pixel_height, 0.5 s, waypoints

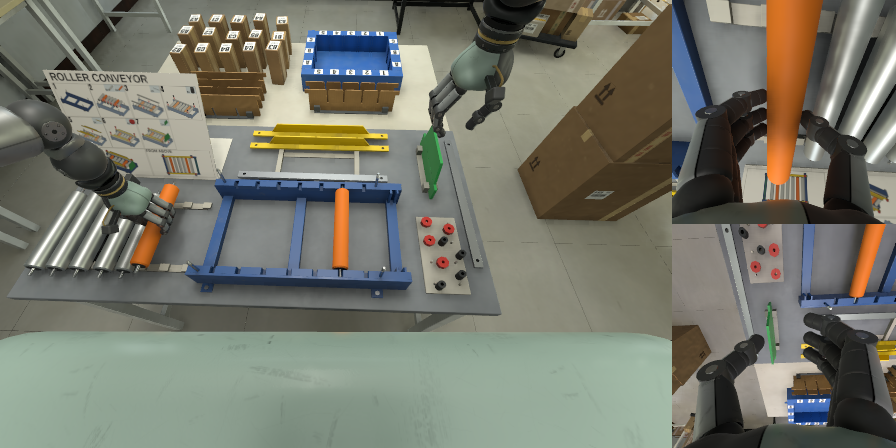R 242 359 441, 0 100 0, -100 0 0, 45, tips 0 -32 145, 23 31 146, 0 31 146, -23 31 146. L -475 600 348, 0 100 0, -100 0 3, 35, tips 0 27 144, 23 -26 146, 0 -26 147, -23 -26 147. Base. Head 0 60. Camera 679, 0 87 50, 100 0 0

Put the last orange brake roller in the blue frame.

R455121320499500500499t500500500i500500500m500500500r500500500 L175205151500500501486t500486496i500508498m500508498r500508498 B500499500 E503500
